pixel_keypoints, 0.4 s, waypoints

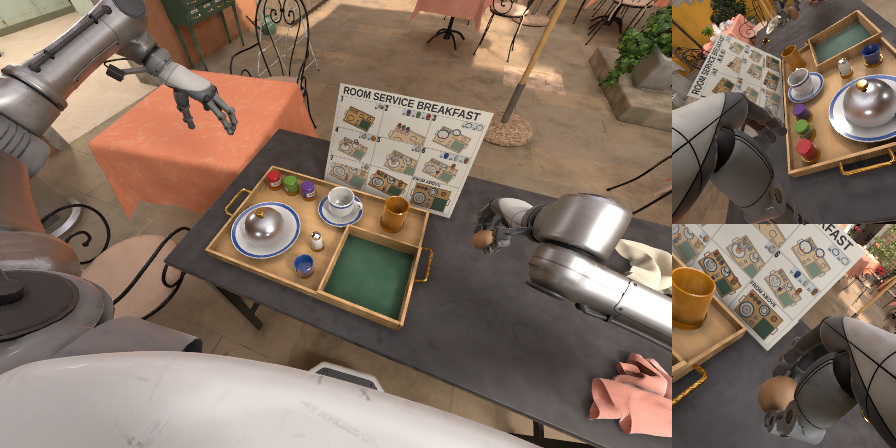R 336 30 584, 0 58 82, 13 -81 57, 34, tips 14 23 134, 26 73 135, 6 73 135, -11 47 60. L -333 -257 681, 0 58 81, -100 -7 6, 95, tips 10 5 134, 26 -106 136, 6 -107 135, -11 -44 71. Base. Head 14 54. Camera 1458, 0 -58 -81

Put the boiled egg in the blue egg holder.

R643475481621537491616515478t498509498i499496499m500496499r500500501 L353284501354352500394355501t500500500i500499500m500500500r500500500 B500500500
